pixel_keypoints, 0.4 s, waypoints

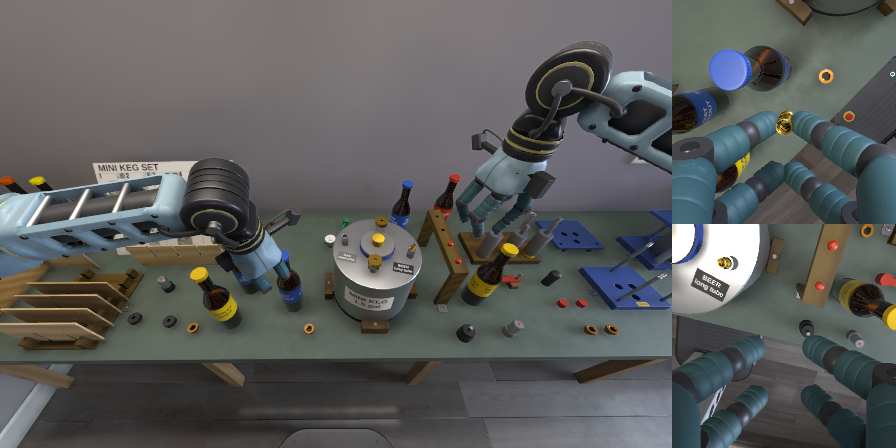R 260 -5 423, 0 71 71, 96 -19 19, 22, tips 19 -19 131, 19 19 131, -19 19 131, -19 -19 131. L -127 93 452, 3 55 83, 64 63 -44, 6, tips 19 11 131, 19 -11 132, -19 -6 131, -19 7 131. Base. Head 0 45. Camera 1368, 0 -71 -71

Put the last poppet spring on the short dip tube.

R680404503633497501655490503t500500500i500501500m500500500r500500500 L476463662485522627481512622t500495498i500509497m500506498r500495498
